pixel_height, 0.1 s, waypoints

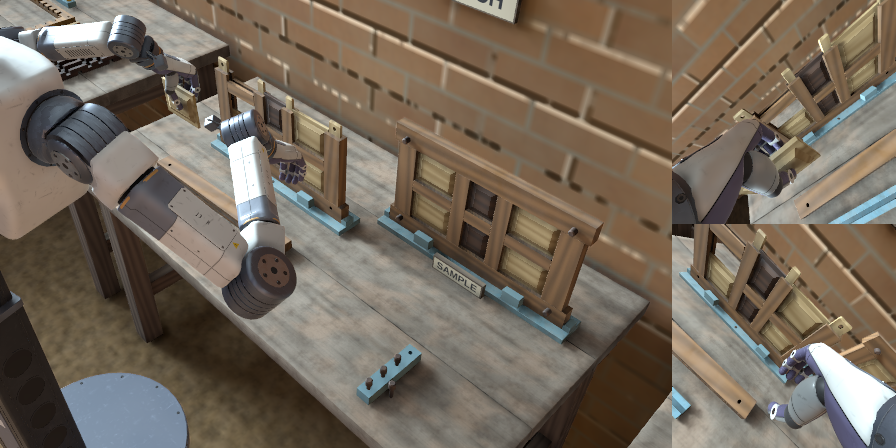R -123 908 1163, 0 100 0, 54 0 84, 42, tips 15 18 124, 21 75 125, 4 75 125, -13 76 122, -28 78 109. L -356 855 1406, 0 100 0, -75 -1 -66, 12, tips 15 -32 124, 21 -59 125, 3 -58 125, -13 -56 122, -27 -55 109. Base. Camera 1098, 0 66 75, 100 -1 0

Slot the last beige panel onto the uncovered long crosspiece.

R276182190501500499500t500500500i500500500m499500500l500500500 L207077294500500499488t502480493i500510496m500504498r501504499l500500500 B500500500
